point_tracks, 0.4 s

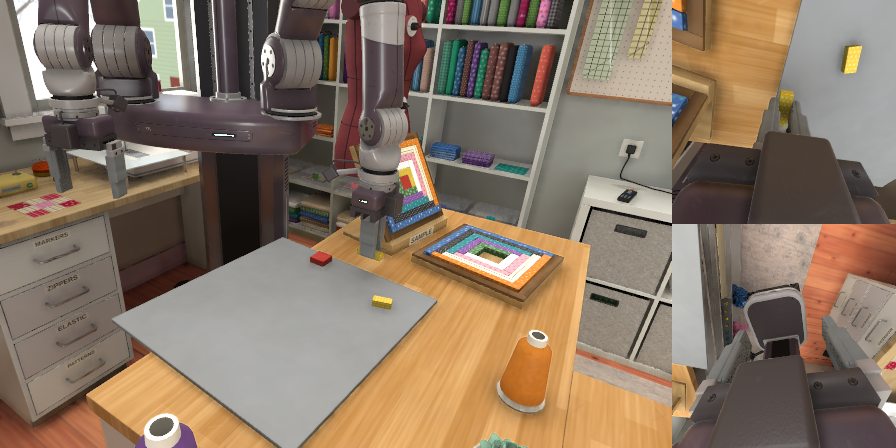R -426 -65 743, -5 91 41, -99 -10 11, 94. L 65 45 789, -6 91 41, -53 32 -79, 15. Base. Camera 1130, 5 -91 -41
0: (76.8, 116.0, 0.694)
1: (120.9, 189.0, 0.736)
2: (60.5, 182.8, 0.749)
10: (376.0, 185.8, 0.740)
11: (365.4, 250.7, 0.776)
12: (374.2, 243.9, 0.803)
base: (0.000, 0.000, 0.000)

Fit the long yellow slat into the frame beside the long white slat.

0: (77.1, 116.0, 0.694)
1: (121.1, 189.0, 0.736)
2: (60.7, 182.8, 0.749)
10: (425.0, 176.4, 0.734)
11: (413.3, 240.8, 0.775)
12: (418.0, 237.2, 0.790)
